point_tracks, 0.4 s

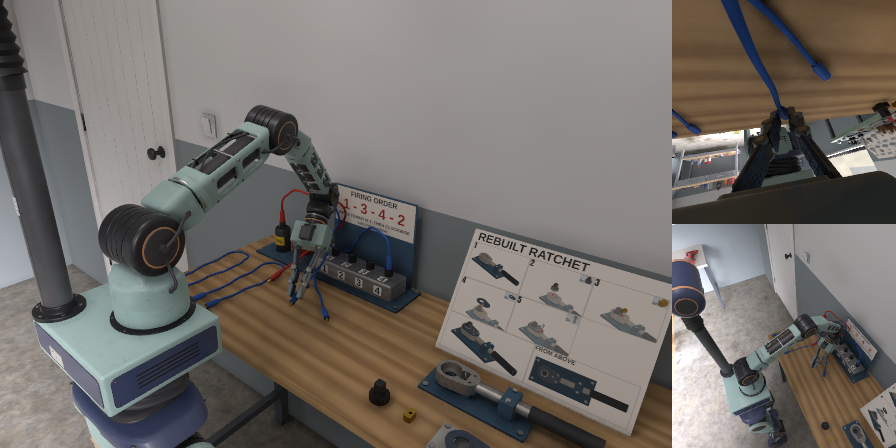R -103 173 1278, -25 93 -28, 93 15 -33, 14. Base. Camera 737, 1 -92 -40
0: (307.8, 246.1, 1.312)
1: (289.8, 287.9, 1.284)
2: (301.6, 290.4, 1.273)
base: (0.000, 0.000, 0.000)

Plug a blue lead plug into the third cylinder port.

0: (306.4, 230.1, 1.277)
1: (296.0, 274.9, 1.277)
2: (302.8, 276.2, 1.269)
